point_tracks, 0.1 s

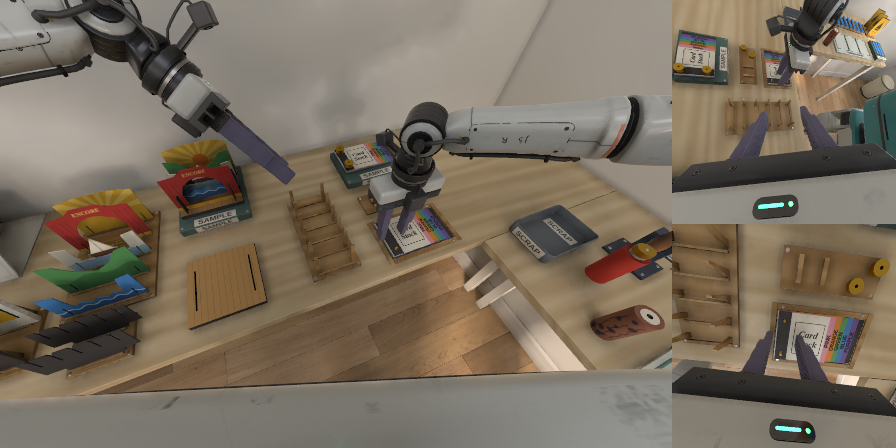R 129 15 564, 0 59 81, 94 -27 20, 41. L -92 -94 417, 66 53 53, 32 43 -84, 60. Base. Head -2 54. Camera 503, 0 -59 -81
0: (402.0, 194.3, 0.468)
1: (378.4, 233.3, 0.558)
2: (402.1, 226.1, 0.571)
10: (216.9, 114.1, 0.353)
11: (284.6, 174.3, 0.383)
12: (278.2, 162.8, 0.450)
base: (0.000, 0.000, 0.000)
head: (-0.042, 0.939)

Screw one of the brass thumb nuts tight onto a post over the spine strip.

0: (407.4, 179.6, 0.473)
1: (382.8, 220.0, 0.565)
2: (406.9, 214.3, 0.575)
10: (217.0, 114.1, 0.353)
11: (284.6, 174.3, 0.383)
12: (278.2, 162.8, 0.450)
